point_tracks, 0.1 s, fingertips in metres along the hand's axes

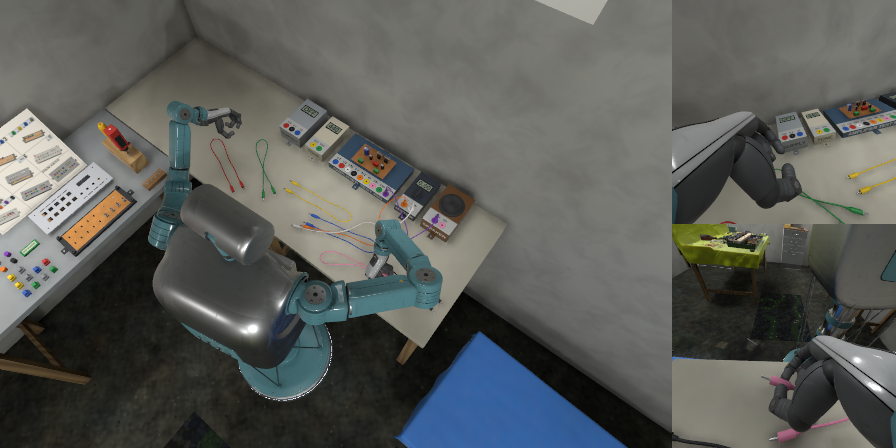R 173 211 1510, 44 66 61, -84 54 3, 1, tips 18 35 106, 19 56 107, 7 44 65. L -368 -340 1585, 47 58 66, -47 80 -37, 9, tips 17 -30 106, 18 -64 108, 6 -43 74. Base. Camera 1527, -3 -44 -90
0: (370.6, 262.4, 1.438)
1: (386.4, 281.4, 1.510)
2: (381.5, 284.5, 1.511)
3 thumb: (0.018, 0.035, 0.106)
4 index: (0.019, 0.056, 0.107)
5 middle: (0.007, 0.044, 0.065)
10: (214.5, 106.4, 1.506)
11: (233.5, 134.0, 1.580)
12: (237.9, 128.3, 1.591)
13 thumb: (0.017, -0.030, 0.106)
14 index: (0.018, -0.064, 0.108)
15 middle: (0.006, -0.043, 0.074)
base: (0.000, 0.000, 0.000)

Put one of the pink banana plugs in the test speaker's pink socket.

0: (373.9, 256.8, 1.435)
1: (393.7, 273.1, 1.504)
2: (388.9, 275.9, 1.510)
3 thumb: (0.019, 0.041, 0.103)
4 index: (0.020, 0.051, 0.104)
5 middle: (0.007, 0.045, 0.063)
10: (214.5, 106.4, 1.506)
11: (233.6, 134.0, 1.580)
12: (238.0, 128.3, 1.591)
13 thumb: (0.017, -0.029, 0.106)
14 index: (0.018, -0.064, 0.107)
